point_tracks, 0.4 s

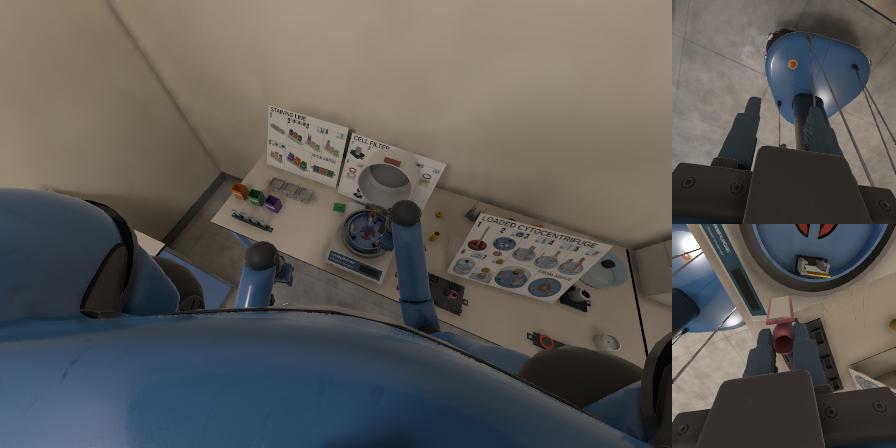R 178 71 779, 0 43 90, 58 -74 35, 20. L -176 184 733, 0 47 88, 99 13 -7, 44. Base. Camera 954, 0 -47 -88
0: (394.4, 229.4, 0.671)
1: (383.3, 247.8, 0.772)
2: (389.0, 239.0, 0.786)
10: (272.1, 268.4, 0.627)
11: (290.6, 280.7, 0.731)
12: (271.6, 277.9, 0.735)
base: (0.000, 0.000, 0.000)

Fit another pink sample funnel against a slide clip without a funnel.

0: (375.6, 208.3, 0.703)
1: (369.8, 229.9, 0.802)
2: (370.5, 221.5, 0.817)
10: (272.0, 268.4, 0.628)
11: (290.6, 280.7, 0.731)
12: (271.6, 277.8, 0.735)
